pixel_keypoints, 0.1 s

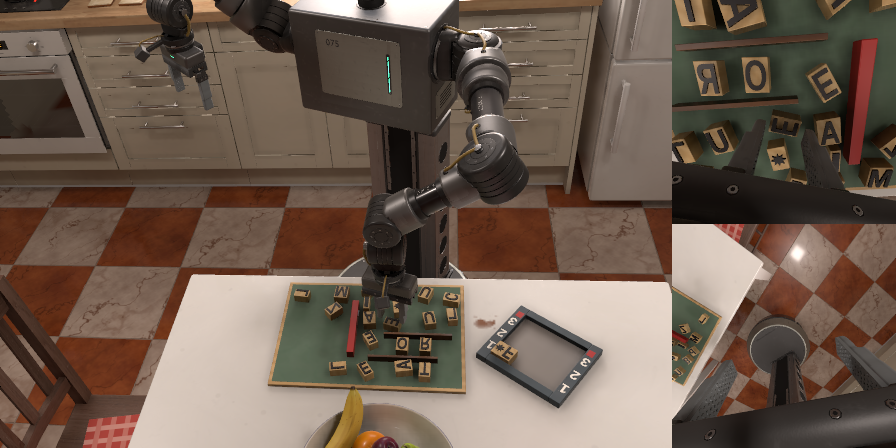R -324 -294 1594, 10 74 66, -66 -45 60, 110. L 123 201 1555, 10 74 66, -91 -20 37, 41. Camera 1999, -10 -74 -66

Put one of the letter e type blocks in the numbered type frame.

R344234500 L551580502541630501567640502
